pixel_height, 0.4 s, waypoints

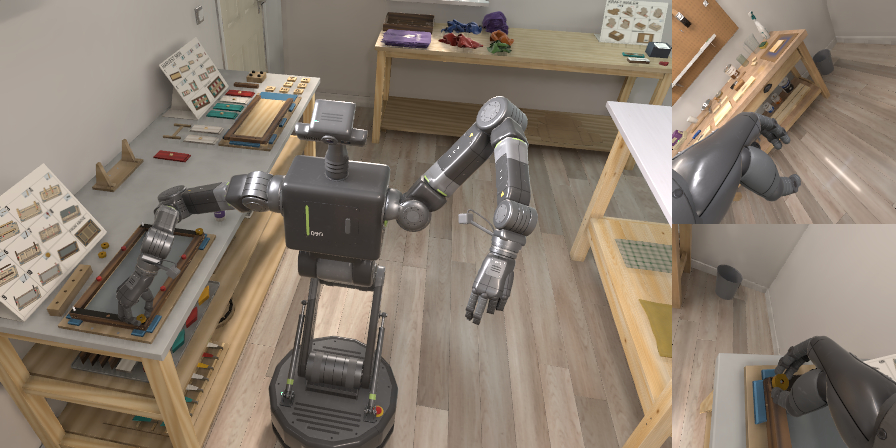R -525 1059 925, 1 100 0, -70 0 -72, 17, tips 15 32 124, 24 63 125, 6 64 125, -10 41 57, -21 40 52. L 334 848 775, 0 100 0, 48 0 88, 46, tips 15 -16 124, 24 -77 125, 6 -77 125, -10 -40 66, -22 -39 60. Base. Camera 1119, 1 62 79, 100 -1 0

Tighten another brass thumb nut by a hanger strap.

R140316061500561500484t502516495i498492498m500491497r499501498l500501499 L476307272500500500499t500500500i500501500m500499500r500500500l500500499 B500500500
